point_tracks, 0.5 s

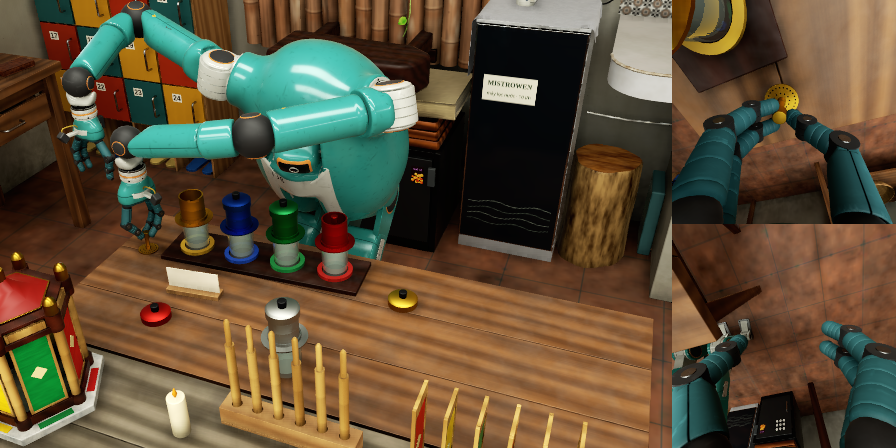R -612 -140 1814, 2 84 54, -82 -29 49, 78, tips 0 -48 146, 12 47 147, -12 47 147. L -453 19 1670, 1 84 54, -67 41 -62, 5, tips 0 10 145, 12 -13 146, -12 -11 146. Base. Camera 1723, -2 -84 -54
0: (86.7, 125.2, 1.749)
1: (108.9, 173.2, 1.790)
2: (83.8, 163.4, 1.838)
3: (0.000, -0.048, 0.146)
4: (0.012, 0.047, 0.147)
5: (-0.012, 0.047, 0.147)
10: (134.8, 186.7, 1.605)
11: (138.5, 233.0, 1.662)
12: (147.3, 228.7, 1.677)
13: (0.000, 0.010, 0.145)
14: (0.012, -0.013, 0.146)
15: (-0.012, -0.011, 0.146)
base: (0.000, 0.000, 0.000)

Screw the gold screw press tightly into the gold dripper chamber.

0: (87.3, 125.5, 1.736)
1: (111.1, 173.1, 1.779)
2: (86.0, 163.3, 1.828)
10: (134.0, 181.1, 1.597)
11: (138.8, 227.6, 1.655)
12: (145.7, 223.9, 1.668)
13: (0.000, 0.000, 0.141)
14: (0.012, -0.006, 0.144)
15: (-0.012, -0.004, 0.143)
